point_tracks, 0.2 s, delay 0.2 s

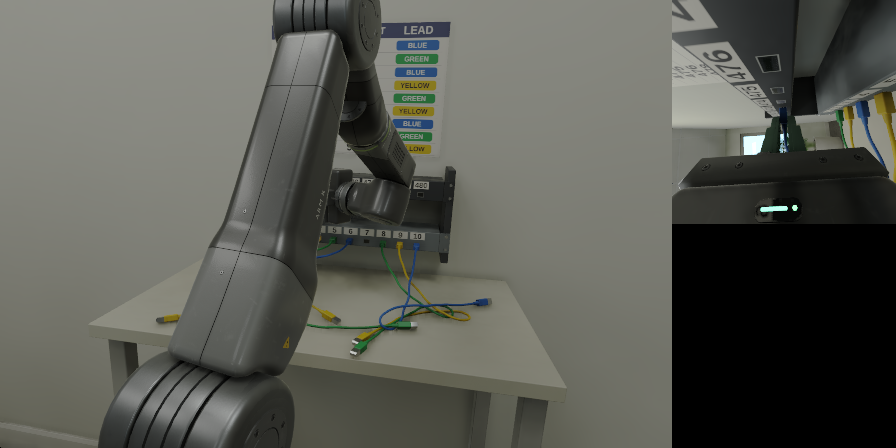R -68 -76 925, -73 -17 66, -3 97 22, 10. Base. Camera 1144, 3 -98 -22
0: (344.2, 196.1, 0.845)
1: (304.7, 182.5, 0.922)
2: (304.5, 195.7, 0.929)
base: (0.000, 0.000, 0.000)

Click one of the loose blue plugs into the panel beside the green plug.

0: (343.1, 196.4, 0.844)
1: (304.4, 179.3, 0.921)
2: (304.1, 199.2, 0.931)
base: (0.001, 0.000, 0.000)
